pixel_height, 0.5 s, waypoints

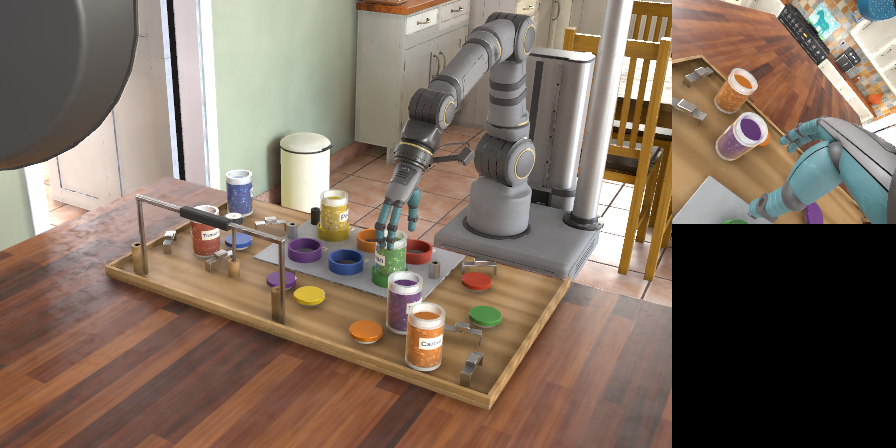R 115 560 1172, 0 100 1, -58 1 -82, 69, tips 13 -1 104, 20 80 105, 5 80 105. Base. Camera 705, 1 42 91, 100 -2 0

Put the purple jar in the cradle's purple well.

R405265123499491500501t500500500i500501500m500500500 B501500500
